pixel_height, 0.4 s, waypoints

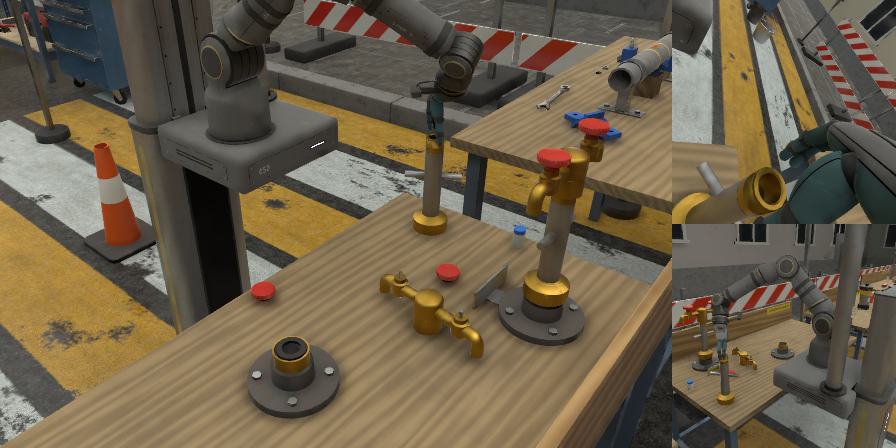R 191 496 1146, 0 100 0, -6 0 100, 67, tips 13 -1 105, 17 77 105, 3 81 105. Base. Camera 727, -1 53 85, 100 3 0

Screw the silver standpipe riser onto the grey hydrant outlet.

R433157171500500500488t500507500i500495500m500494500 B500500500
